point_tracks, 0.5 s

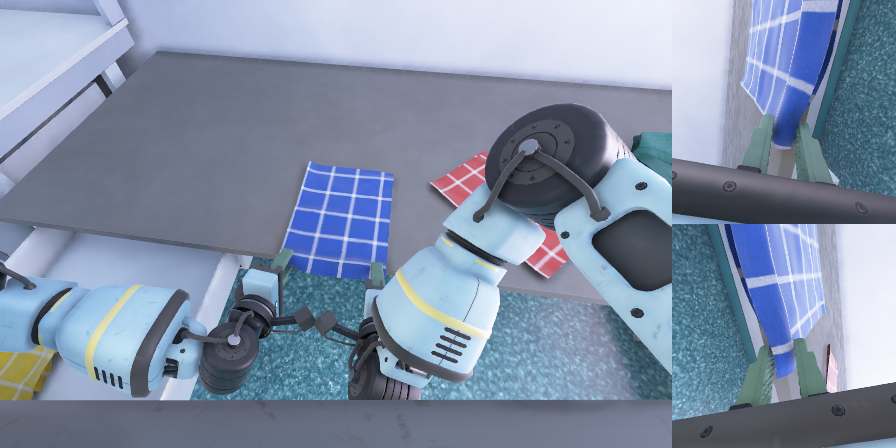R 74 94 551, 7 -53 84, 3 -85 -53, 22. L -95 71 567, 23 -51 83, -9 83 54, 22. Base. Head 0 54. Camera 1264, 0 -58 -81
0: (378.4, 327.8, 0.449)
1: (373.8, 282.5, 0.562)
2: (376.0, 265.3, 0.540)
10: (257.2, 307.2, 0.468)
11: (285.1, 268.5, 0.579)
12: (285.2, 251.5, 0.556)
base: (0.000, 0.000, 0.000)
head: (-0.001, 0.951)

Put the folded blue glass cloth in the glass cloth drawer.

0: (378.2, 331.5, 0.447)
1: (374.0, 282.3, 0.556)
2: (375.4, 271.2, 0.541)
10: (255.7, 310.7, 0.466)
11: (284.1, 268.5, 0.573)
12: (284.1, 256.7, 0.557)
